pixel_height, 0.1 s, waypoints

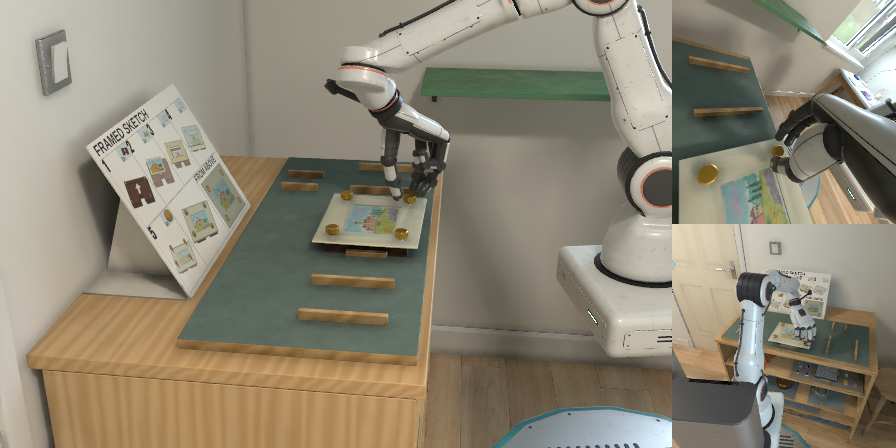R 141 582 1543, 0 100 0, 80 0 60, 31, tips 22 41 177, 34 92 178, 9 94 178, -14 57 88, -31 55 82. Base. Camera 664, 0 39 92, 100 1 0

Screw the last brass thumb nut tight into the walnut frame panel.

R408187081501478500501t499499500i499500500m500500500r500500503l501499501 B500500500
